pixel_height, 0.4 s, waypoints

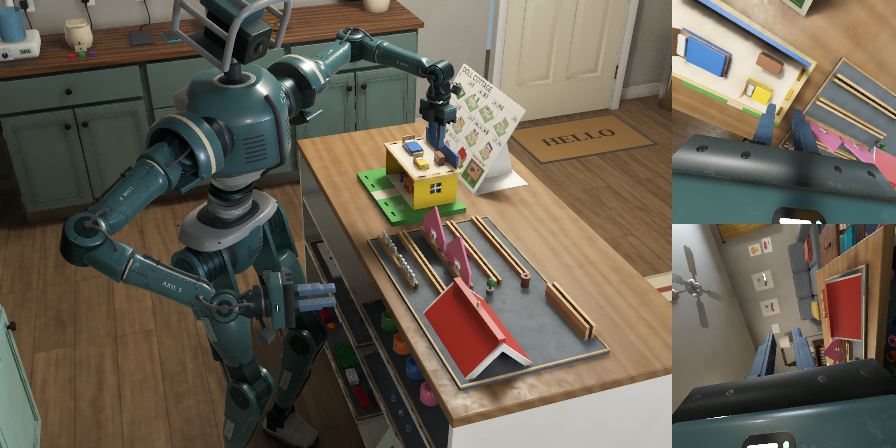R -36 938 1204, 99 1 15, -1 100 0, 24. L 267 985 1978, 0 100 0, 54 0 -84, 24. Base. Camera 1213, -1 54 84, 100 2 0

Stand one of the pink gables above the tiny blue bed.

R328294275 L435151218500552500500 B500500500
